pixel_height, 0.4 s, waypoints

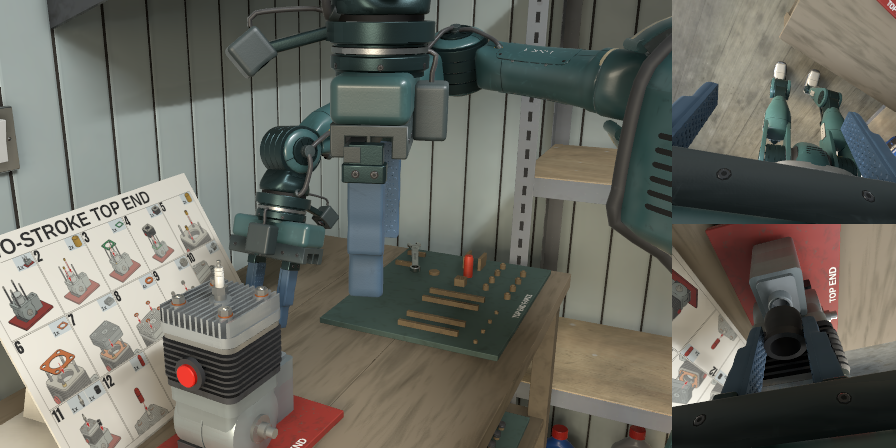R -89 366 809, -15 95 -27, 87 0 -49, 33. L 28 158 465, 0 100 0, 16 0 99, 110. Base. Camera 516, 0 29 96, 100 0 0

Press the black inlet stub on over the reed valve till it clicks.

R264321141500500500467 L376244359 B500500500
